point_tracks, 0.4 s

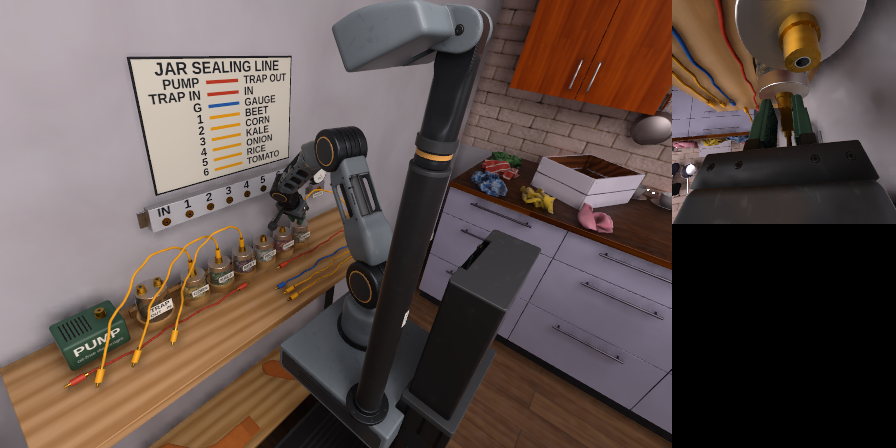R -139 -23 1217, 15 48 87, -90 -30 32, 21. Base. Camera 757, 10 -84 -53
0: (287.9, 198.9, 1.113)
1: (301.8, 218.4, 1.210)
2: (292.0, 215.0, 1.224)
base: (0.000, 0.000, 0.000)

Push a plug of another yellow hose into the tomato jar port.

0: (285.8, 202.2, 1.078)
1: (298.9, 224.2, 1.171)
2: (288.9, 220.5, 1.184)
